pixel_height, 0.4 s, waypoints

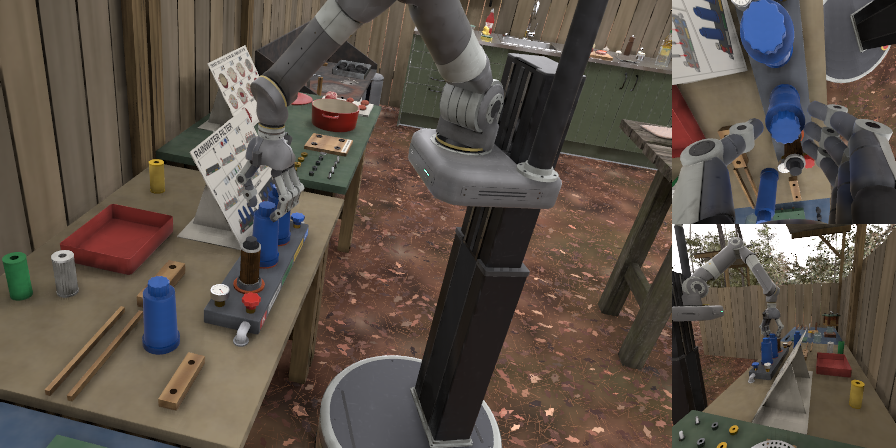R -97 607 1169, 0 100 0, 91 0 -42, 56, tips 0 -41 176, 30 39 178, 0 39 178, -30 39 178. Base. Camera 813, 6 48 87, 99 -12 0

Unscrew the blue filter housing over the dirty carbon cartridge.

R266203206500500500490t500508500i500492500m500491500r500492500 B500500500
